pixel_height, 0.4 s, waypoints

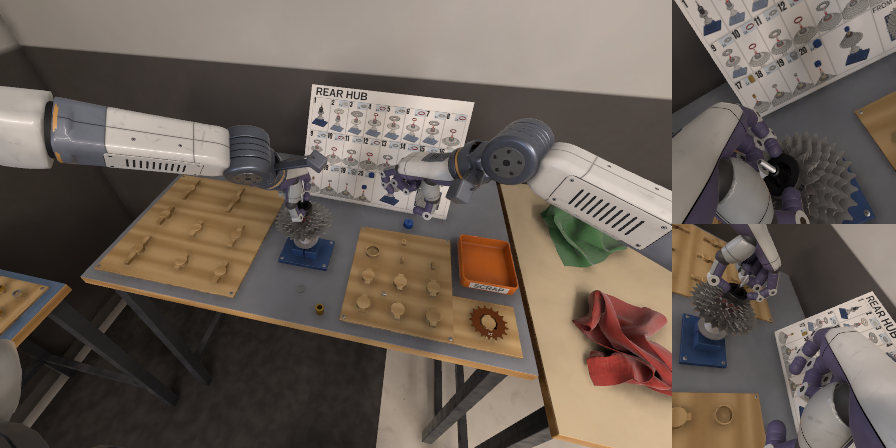R 127 395 444, -15 98 14, -72 -21 67, 30, tips 16 16 107, 16 79 108, 6 44 75, -10 40 66, -21 39 60. L -67 450 489, 17 98 -5, -18 -2 -98, 20, tips 18 -22 107, 17 -70 107, 6 -44 69, -9 -40 61, -20 -40 55. Base. Head 13 45. Camera 591, 0 71 70, 100 0 0

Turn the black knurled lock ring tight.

R401203196500500500499t500500500i500500500m500500500r500500500l500500500 L304208140501559499485t499487496i502513496m500500495r499500497l500499497 B500500500
